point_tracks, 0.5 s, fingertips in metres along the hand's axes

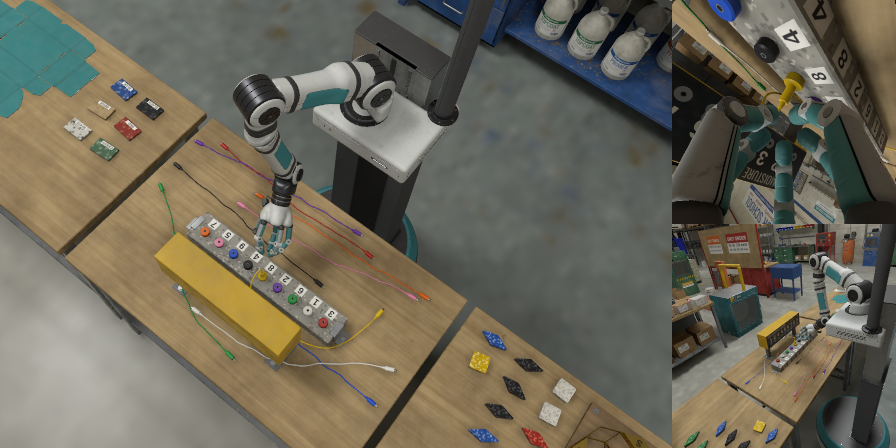R -206 78 1969, -27 93 26, 87 35 -35, 28, tips 0 -22 147, 20 -6 147, 13 18 146, -13 18 147, -21 -7 147. Base. Camera 1965, 6 -42 -90
0: (276.7, 211.7, 1.938)
1: (260.6, 245.7, 1.977)
2: (273.7, 251.4, 1.961)
3 thumb: (0.000, -0.022, 0.147)
4 index: (0.020, -0.006, 0.147)
5 middle: (0.013, 0.018, 0.146)
6 ring: (-0.013, 0.018, 0.147)
7 little: (-0.021, -0.007, 0.147)
base: (0.000, 0.000, 0.000)

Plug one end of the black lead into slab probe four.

0: (277.2, 209.8, 1.932)
1: (260.7, 243.7, 1.971)
2: (273.7, 249.6, 1.954)
3 thumb: (0.000, -0.021, 0.147)
